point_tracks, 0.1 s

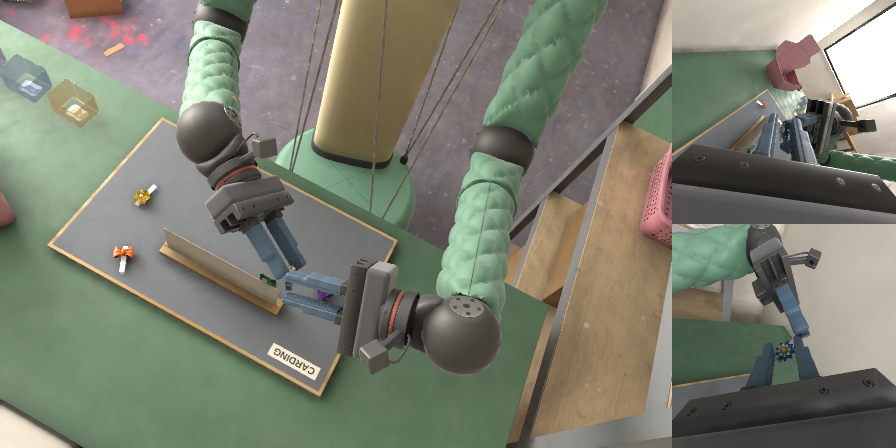R -63 53 704, 52 84 -12, -52 20 -83, 27. L -51 81 671, -93 -21 31, 15 -97 -20, 18. Camera 1749, 16 -46 -87
0: (240.8, 187.2, 0.719)
1: (297.2, 258.8, 0.724)
2: (275.6, 268.4, 0.684)
10: (385.6, 313.1, 0.633)
11: (296.1, 273.2, 0.667)
12: (291.9, 301.8, 0.674)

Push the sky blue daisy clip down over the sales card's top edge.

0: (241.1, 187.4, 0.719)
1: (296.2, 259.6, 0.721)
2: (277.3, 268.0, 0.687)
10: (385.4, 312.9, 0.634)
11: (295.9, 273.1, 0.667)
12: (291.7, 301.7, 0.675)
